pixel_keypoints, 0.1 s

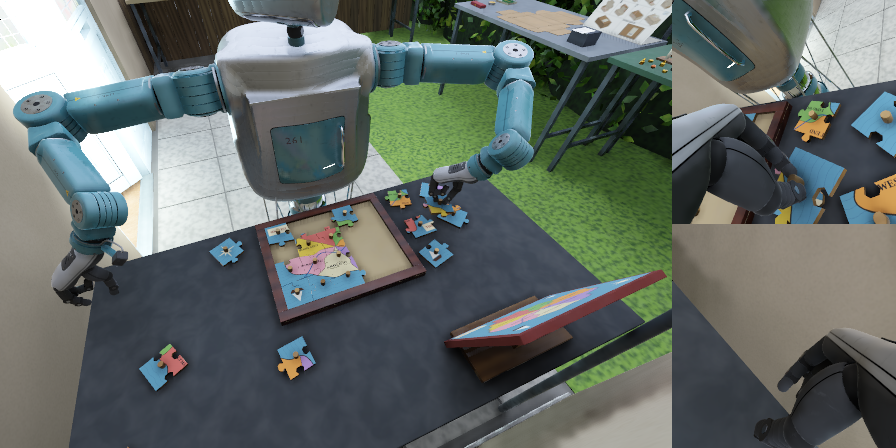R -510 155 656, 1 67 74, -86 39 -34, 22, tips 16 21 125, 15 72 125, 7 44 74. L 289 -69 843, 1 66 75, 93 26 -25, 1, tips 15 -35 125, 16 -57 126, 7 -44 69. Base. Camera 677, -1 -66 -75

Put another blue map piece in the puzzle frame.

R226558500273600498255611501t500500500i500500500m500500500 L591418481584471485579470481t501494499i501506498m500500500 B500500500
